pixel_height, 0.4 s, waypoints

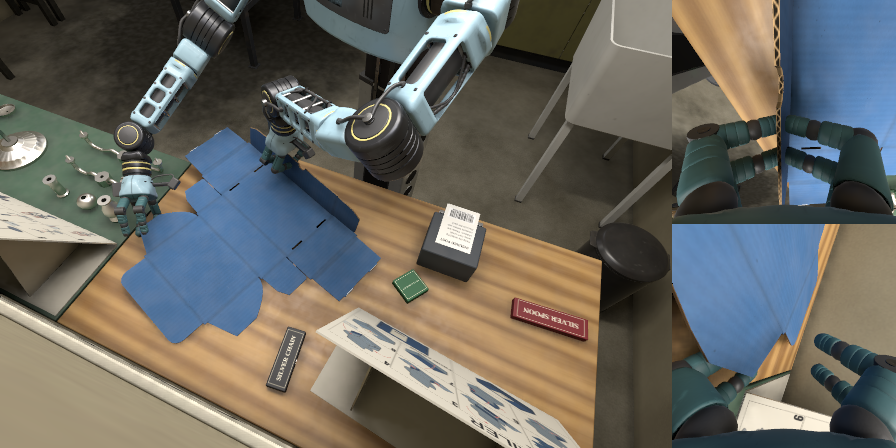R -438 723 437, 10 50 -86, 15 -86 -48, 57, tips 19 -36 119, 19 37 119, -19 37 119, -19 -37 119. L -124 707 637, -8 99 7, -69 0 -72, 0, tips 19 6 107, 19 -7 107, -19 -7 107, -19 7 108. Base. Camera 776, 0 84 54, 100 0 0

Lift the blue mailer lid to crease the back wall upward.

R141234052500500500501t500500501i500500501m500500500r500500500 L284170035491500491500t500499499i500501499m500502498r500499498 B500500500
